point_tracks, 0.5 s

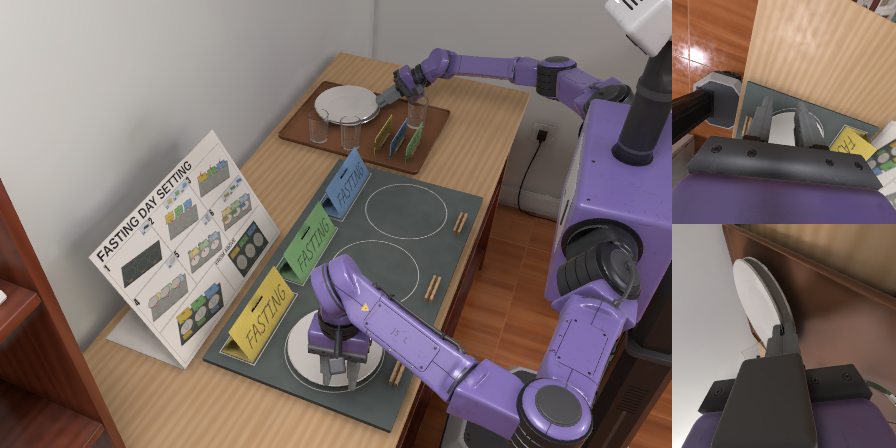R 134 -364 1900, -80 42 44, 60 59 54, 4. L 7 256 1077, 1 79 61, -97 -14 20, 32. Base. Camera 1094, 0 -72 -69
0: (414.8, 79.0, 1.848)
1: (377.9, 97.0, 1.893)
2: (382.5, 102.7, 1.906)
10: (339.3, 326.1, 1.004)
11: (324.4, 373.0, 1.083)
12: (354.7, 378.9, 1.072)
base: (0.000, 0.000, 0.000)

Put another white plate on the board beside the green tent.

0: (420.8, 79.3, 1.847)
1: (384.1, 97.8, 1.894)
2: (387.9, 102.5, 1.905)
10: (339.3, 326.2, 1.004)
11: (324.3, 373.1, 1.082)
12: (354.6, 379.0, 1.072)
